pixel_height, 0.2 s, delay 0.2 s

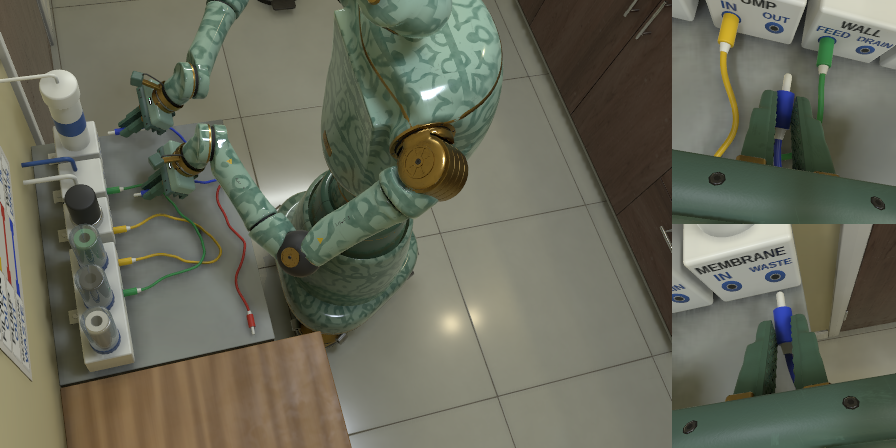R -260 1462 905, -70 68 -22, -28 1 96, 13. L -190 1441 739, -62 76 -16, -26 0 97, 13. Base. Camera 1511, 14 89 43, 99 -15 0

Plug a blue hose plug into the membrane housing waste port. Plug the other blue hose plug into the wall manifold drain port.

R120130040499500500487 L141192065501501501487 B500500500
